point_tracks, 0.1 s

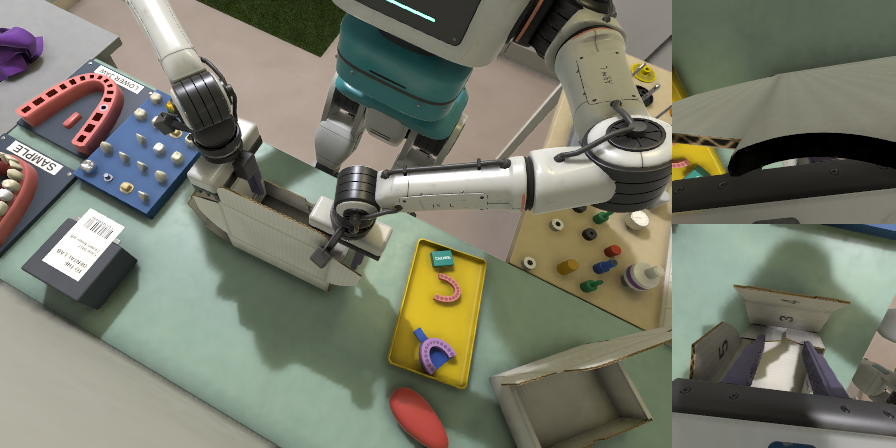R -170 -40 713, 2 46 89, 43 -80 41, 60. L 13 65 735, -7 41 91, -90 -42 12, 45. Camera 1541, 9 -40 -91
0: (229.6, 164.6, 0.606)
1: (235.2, 218.8, 0.696)
2: (257.2, 186.4, 0.729)
10: (347.5, 232.3, 0.626)
11: (326.8, 248.6, 0.739)
12: (356.5, 262.7, 0.731)

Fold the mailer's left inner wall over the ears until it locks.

0: (230.3, 167.7, 0.616)
1: (235.9, 220.0, 0.708)
2: (257.5, 187.9, 0.739)
10: (347.5, 229.8, 0.615)
11: (335.6, 251.2, 0.726)
12: (348.3, 257.1, 0.723)
